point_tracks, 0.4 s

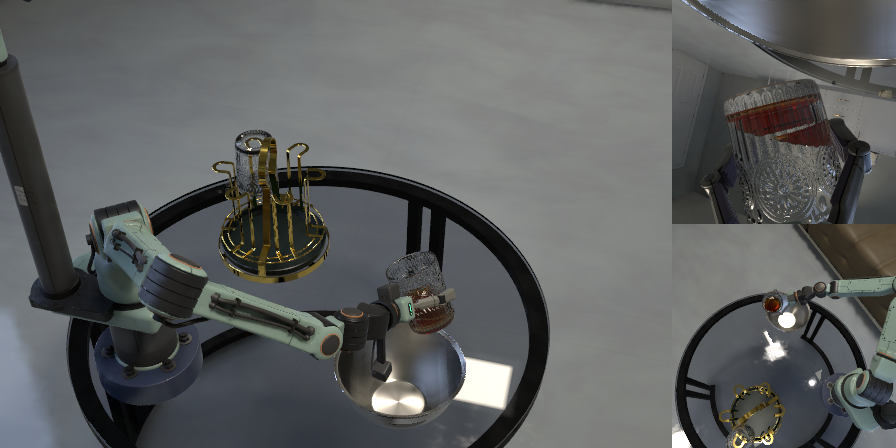R 135 110 1388, 58 -16 80, -79 11 60, 73. Camera 1146, -2 -77 -64
0: (381.4, 314.6, 1.292)
1: (451.2, 293.5, 1.360)
2: (398.8, 297.6, 1.416)

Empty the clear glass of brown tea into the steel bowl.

0: (378.0, 354.6, 1.240)
1: (445.7, 324.8, 1.310)
2: (406.4, 340.4, 1.357)
